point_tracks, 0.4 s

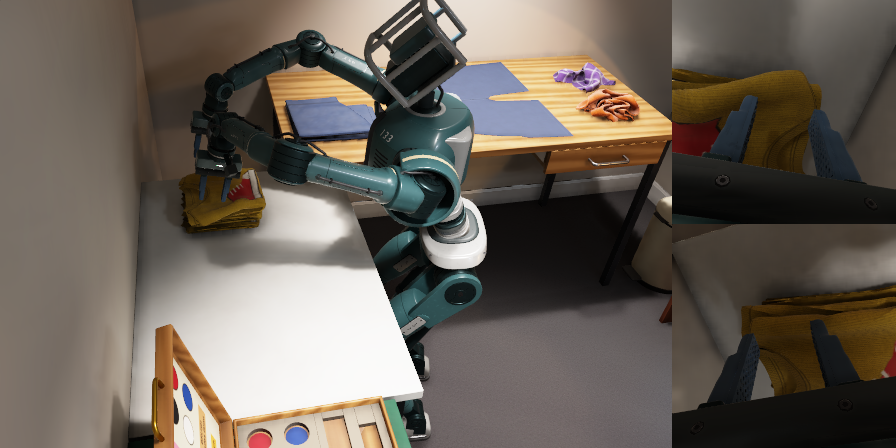R -370 -200 1757, -28 79 55, 93 9 35, 46. L -321 -75 1607, -26 79 55, -94 -8 -33, 46. Base. Camera 1100, 4 -78 -63
0: (212.6, 115.8, 1.692)
1: (193.6, 151.5, 1.746)
2: (216.9, 154.5, 1.769)
10: (219.0, 155.1, 1.541)
11: (198.9, 193.2, 1.596)
12: (224.4, 195.6, 1.618)
base: (0.000, 0.000, 0.000)

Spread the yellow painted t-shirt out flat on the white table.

0: (201.8, 121.9, 1.677)
1: (188.0, 159.0, 1.739)
2: (211.8, 159.8, 1.757)
10: (206.9, 154.3, 1.554)
11: (192.6, 193.6, 1.615)
12: (218.1, 193.7, 1.633)
